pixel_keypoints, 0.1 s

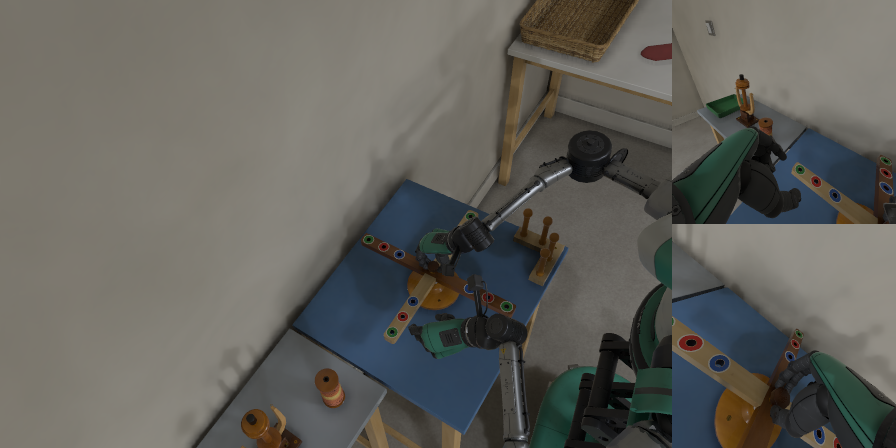R 252 108 1485, 14 58 80, -82 -38 42, 21, tips 15 27 124, 24 63 125, 6 64 125, -10 40 61, -21 41 55. L 201 219 1266, -10 -2 99, 93 -35 8, 28, tips 16 -17 125, 16 -77 126, 7 -43 74, -10 -40 66, -21 -39 59. Base. Camera 1401, -15 -58 -80

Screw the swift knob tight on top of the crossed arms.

R595523500599565501592557499t502525491i498488496m499486493r500500498l500500499 L604663500600639500578652500t500500500i500500500m499500500r500500499l500500500 B500500500
